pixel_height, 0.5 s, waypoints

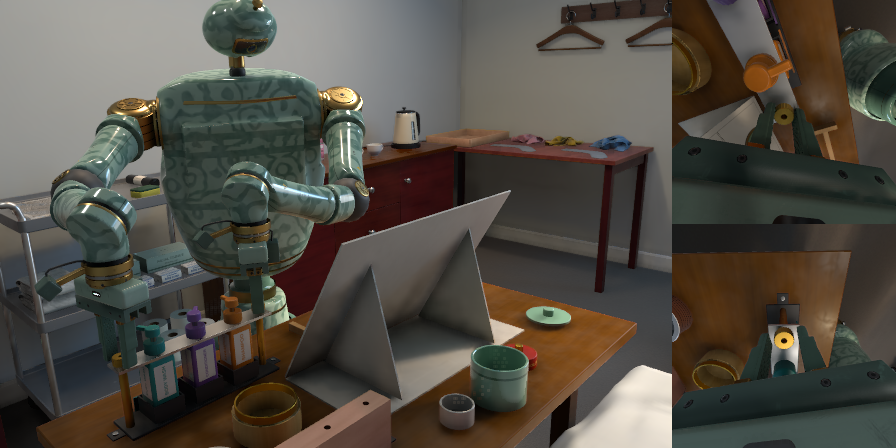R -338 407 787, -2 100 0, -84 -2 55, 33. L -156 408 968, 1 100 1, -16 0 99, 23. Base. Camera 534, -1 27 96, 100 4 0

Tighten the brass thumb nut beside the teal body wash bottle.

R119354127500468500485 L258302125500500500495 B500500500
